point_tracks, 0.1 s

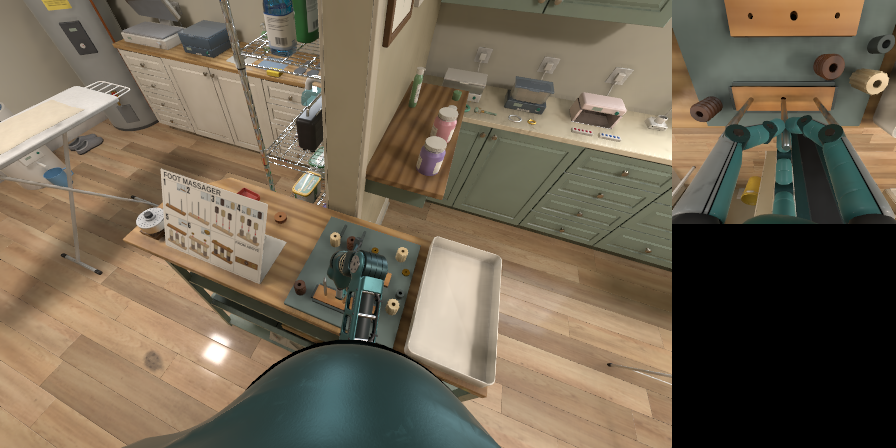R 27 189 802, 0 61 79, 60 63 -49, 3, tips 0 -8 152, 9 5 152, -10 6 152. Base. Camera 886, 0 -61 -79
0: (345.4, 267.9, 0.707)
1: (341.7, 284.7, 0.807)
2: (346.6, 290.6, 0.796)
3: (0.000, -0.008, 0.152)
4: (0.009, 0.005, 0.152)
5: (-0.010, 0.006, 0.152)
base: (0.000, 0.000, 0.000)

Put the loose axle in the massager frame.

0: (345.6, 269.5, 0.715)
1: (340.1, 283.6, 0.820)
2: (348.7, 293.9, 0.800)
3: (0.000, 0.013, 0.138)
4: (-0.020, -0.009, 0.129)
5: (0.020, -0.009, 0.128)
